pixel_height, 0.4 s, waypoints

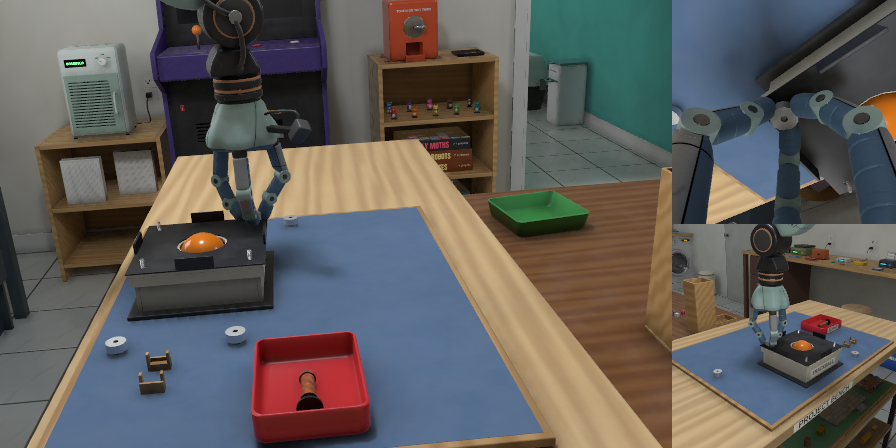R -130 306 888, 1 100 0, -88 0 -47, 15, tips 0 -16 146, 16 5 146, -10 11 145. Base. Camera 388, -2 35 94, 100 6 0

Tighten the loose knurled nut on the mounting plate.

R251210082500500500515t500492500i506505500m490502500 B500500500
